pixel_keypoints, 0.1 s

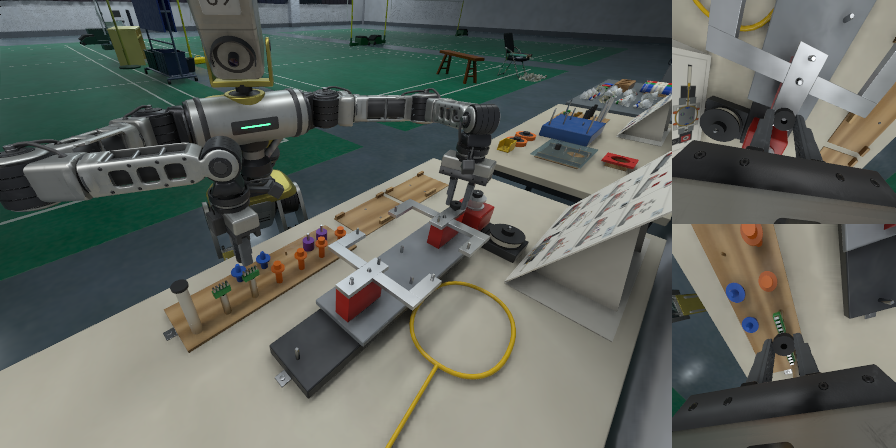R -190 62 620, -2 81 59, 63 46 -62, 27. L 308 -56 777, -1 81 58, -80 -36 48, 27. Base. Camera 559, 1 -81 -58

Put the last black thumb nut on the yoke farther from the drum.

R420470472426542462431550487 L632401501615465492623469509 B500500500
